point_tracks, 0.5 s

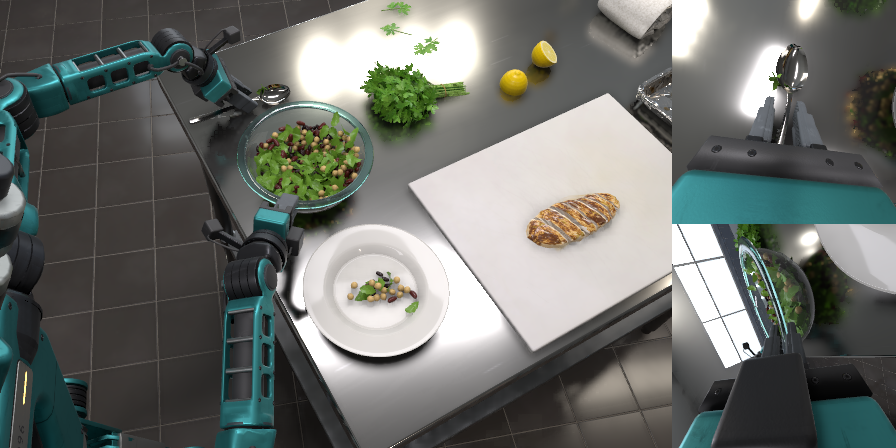R -80 -31 1042, 19 -53 83, -10 83 55, 11. L -185 -257 1275, 51 25 82, 39 78 -48, 28. Camera 966, 2 -53 -85
0: (267.3, 244.4, 0.943)
1: (288.2, 196.7, 1.033)
2: (287.1, 212.2, 1.050)
10: (205.3, 71.9, 1.177)
11: (249.0, 106.3, 1.264)
12: (241.5, 90.3, 1.287)

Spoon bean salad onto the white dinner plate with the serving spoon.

0: (267.3, 244.0, 0.942)
1: (288.8, 188.8, 1.025)
2: (286.4, 220.0, 1.059)
10: (203.9, 65.6, 1.163)
11: (248.5, 101.5, 1.249)
12: (240.3, 84.1, 1.274)
